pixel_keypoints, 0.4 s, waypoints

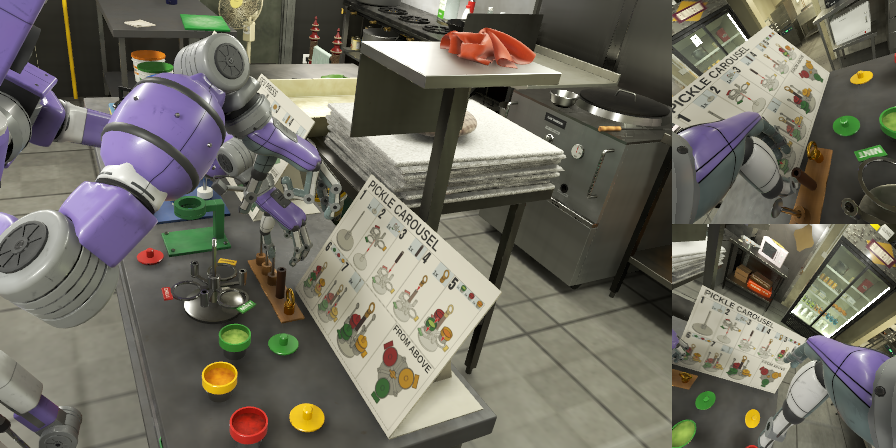R -69 -24 810, -11 86 49, 98 1 19, 96, tips 15 -12 123, 23 106 124, 6 106 125, -10 40 66. L -108 64 1164, -6 88 48, -94 -21 28, 36, tips 15 -21 124, 23 -72 125, 6 -72 125, -10 -40 66. Base. Camera 748, 11 -86 -49

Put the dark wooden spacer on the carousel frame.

R457354500t500500500i499500500m499500500r500500500 L445494518434565516456574517t500500500i500500500m500500500r500500499 B500500500
